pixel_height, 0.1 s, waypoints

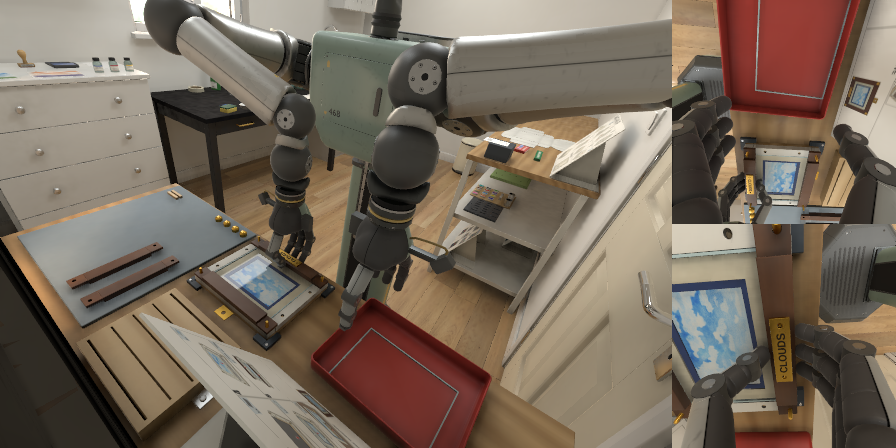R -60 458 533, 0 100 0, 60 0 80, 24, tips 0 -23 145, 23 19 146, 0 19 147, -23 19 147. L 91 355 334, -1 100 0, -60 -1 -80, 105, tips 0 62 145, 23 -60 147, 0 -61 146, -23 -60 147. Base. Camera 498, 6 56 83, 99 -11 0

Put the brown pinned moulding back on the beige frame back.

R288255040501501500501t500499500i500500500m500501500r500501500 L368295143500500500501t500500500i500500500m500500501r500500500 B500500500
